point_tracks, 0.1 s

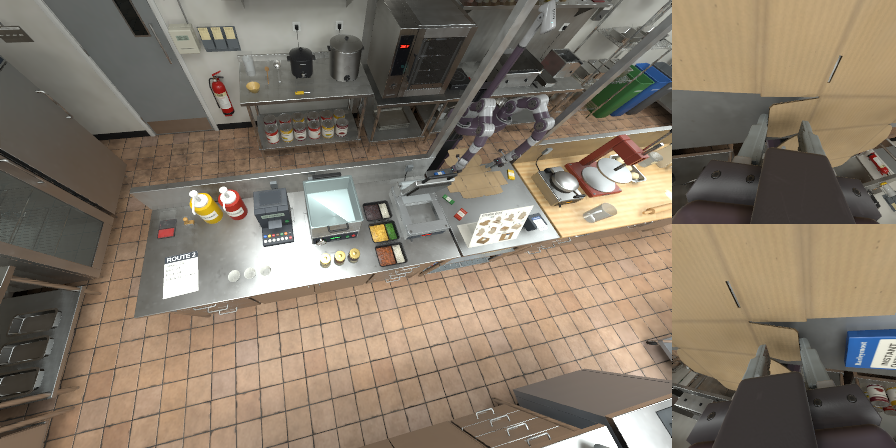R 1043 -462 1977, 18 14 97, -95 28 14, 44. L 1383 -518 2029, -39 24 89, -91 2 -41, 44. Base. Camera 1540, 6 -43 -90
0: (458.0, 165.4, 1.860)
1: (456.9, 169.6, 1.973)
2: (449.5, 171.8, 1.981)
10: (501.7, 159.2, 1.922)
11: (485.5, 165.4, 2.015)
12: (490.0, 166.1, 2.042)
base: (0.000, 0.000, 0.000)

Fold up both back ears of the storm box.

0: (460.8, 163.4, 1.844)
1: (459.5, 167.7, 1.956)
2: (452.2, 170.0, 1.965)
10: (502.1, 157.6, 1.902)
11: (485.7, 164.0, 1.995)
12: (490.1, 164.7, 2.021)
